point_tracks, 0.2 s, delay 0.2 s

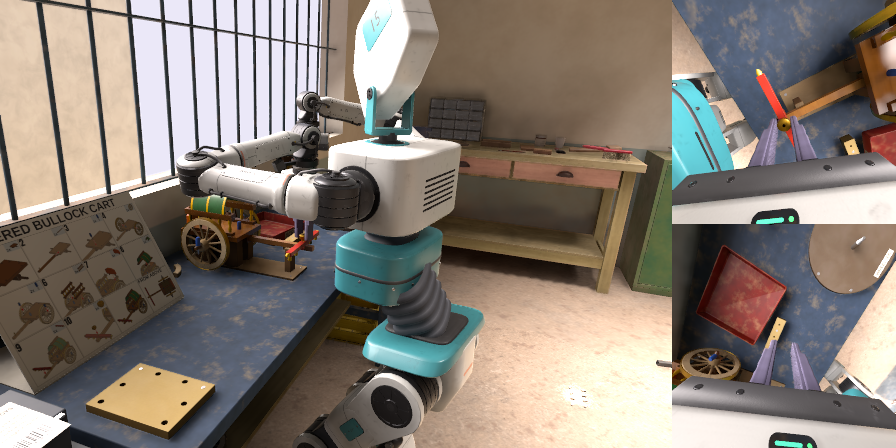R -93 -121 1499, -4 95 30, 100 7 -7, 26. L -86 26 1264, -4 95 31, -79 -22 58, 24. Base. Camera 1334, 4 -95 -31
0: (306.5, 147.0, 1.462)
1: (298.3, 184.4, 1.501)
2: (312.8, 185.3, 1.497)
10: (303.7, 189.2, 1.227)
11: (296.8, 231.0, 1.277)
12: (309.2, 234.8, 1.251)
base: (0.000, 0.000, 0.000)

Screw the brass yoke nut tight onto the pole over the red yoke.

0: (306.5, 147.0, 1.463)
1: (298.3, 184.5, 1.501)
2: (312.7, 185.4, 1.498)
10: (303.7, 189.1, 1.228)
11: (294.6, 230.7, 1.278)
12: (311.3, 234.9, 1.251)
